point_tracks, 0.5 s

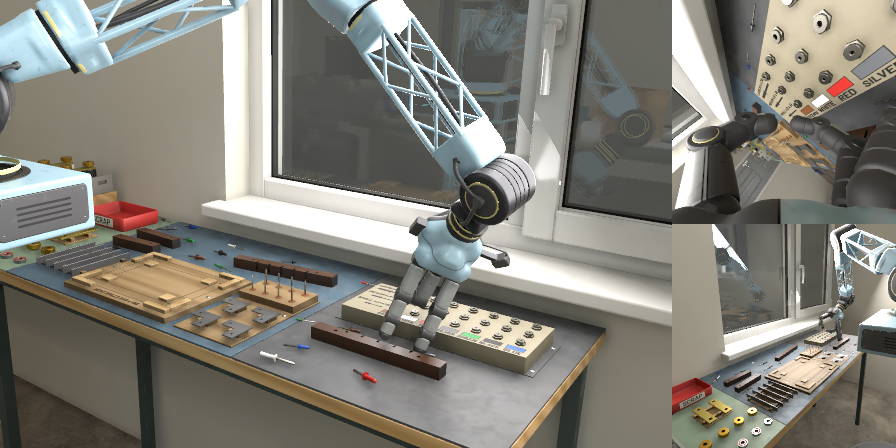R 132 99 1200, -35 54 77, -24 75 -62, 15, tips 0 -20 158, 30 124 157, 0 18 160, -30 122 159. Camera 509, 2 -96 -27
0: (444.5, 244.9, 1.108)
1: (413.6, 272.6, 1.211)
2: (410.2, 288.8, 1.189)
3: (0.000, -0.020, 0.158)
4: (0.030, 0.124, 0.157)
5: (0.000, 0.018, 0.160)
6: (-0.030, 0.122, 0.159)

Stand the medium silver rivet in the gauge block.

0: (462.4, 248.3, 1.089)
1: (429.5, 276.1, 1.192)
2: (426.4, 292.5, 1.171)
4: (0.030, 0.125, 0.157)
6: (-0.030, 0.125, 0.157)
